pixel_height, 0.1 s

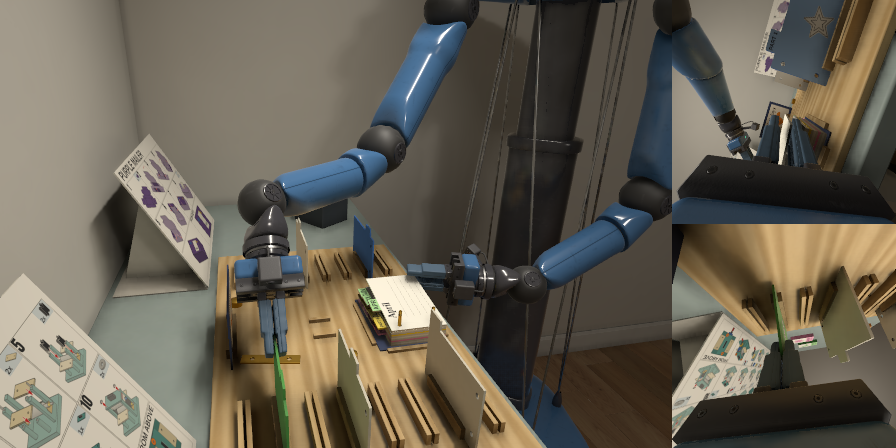R -77 379 522, 16 67 -72, 98 0 22, 6. L 157 423 820, -100 -4 8, -3 99 12, 16. Base. Camera 489, 0 36 93, 100 -1 0

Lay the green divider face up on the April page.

R273326138499502498494 L410270066500500500500 B500500500
